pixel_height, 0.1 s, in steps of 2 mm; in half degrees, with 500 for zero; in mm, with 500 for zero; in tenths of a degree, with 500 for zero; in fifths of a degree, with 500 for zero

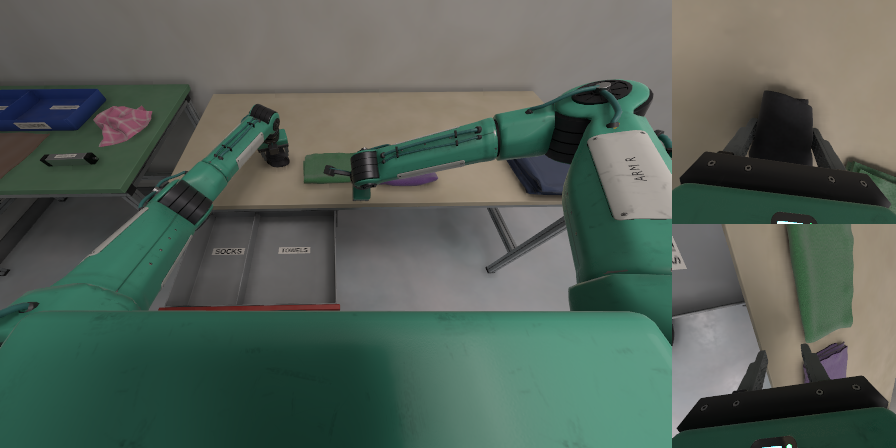R 71 558 495, 0 87 49, 0 -49 87, 49. L -240 608 713, -9 94 32, 95 -1 30, 76. Base. Head 0 57. Camera 1428, 0 84 54, 100 0 0

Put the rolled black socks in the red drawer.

R357187435 L275154410501500500498 E500500
